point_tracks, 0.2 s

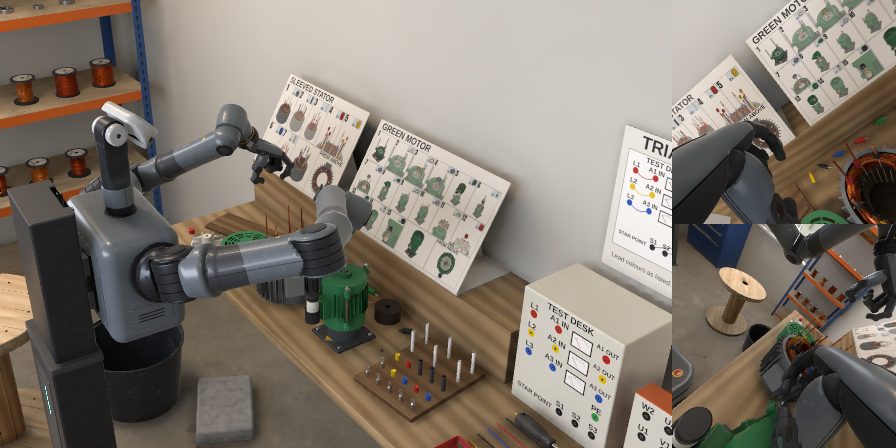R -38 108 2108, 0 88 48, -65 -36 67, 5, tips 17 31 107, 25 62 109, 6 44 74, -13 40 67. L -176 -118 2302, -1 88 48, -79 29 -54, 28, tips 17 -16 108, 27 -78 109, 6 -44 75, -13 -40 66. Base. Camera 1292, 0 -88 -48
0: (319.3, 223.9, 2.051)
1: (323.0, 268.0, 2.100)
2: (316.6, 264.1, 2.117)
3: (0.017, 0.031, 0.107)
4: (0.025, 0.062, 0.109)
5: (0.006, 0.044, 0.074)
6: (-0.013, 0.040, 0.067)
10: (269.1, 139.0, 2.245)
11: (263.0, 182.0, 2.289)
12: (277.8, 177.4, 2.316)
13: (0.017, -0.016, 0.108)
14: (0.027, -0.078, 0.109)
15: (0.006, -0.044, 0.075)
16: (-0.013, -0.040, 0.066)
base: (0.000, 0.000, 0.000)

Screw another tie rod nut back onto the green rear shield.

0: (318.7, 223.6, 2.051)
1: (323.5, 266.8, 2.104)
2: (314.6, 264.7, 2.113)
6: (-0.013, 0.040, 0.066)
15: (0.006, -0.044, 0.074)
16: (-0.013, -0.041, 0.066)
